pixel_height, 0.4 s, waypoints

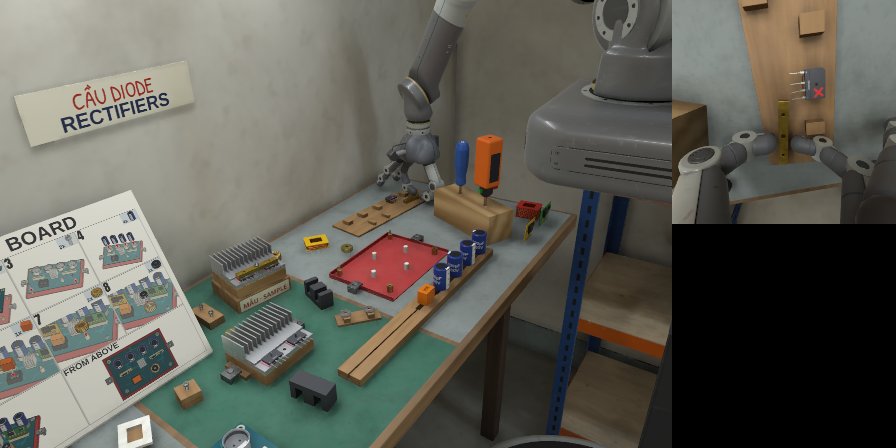R 181 560 1266, 0 100 0, -56 0 83, 16, tips 0 -21 158, 30 124 157, 0 18 160, -30 124 157. Base. Camera 570, -3 44 90, 100 7 0

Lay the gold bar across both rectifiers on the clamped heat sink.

R417195010500500500488t500506500i500500500m500493500r500501499 B500500500
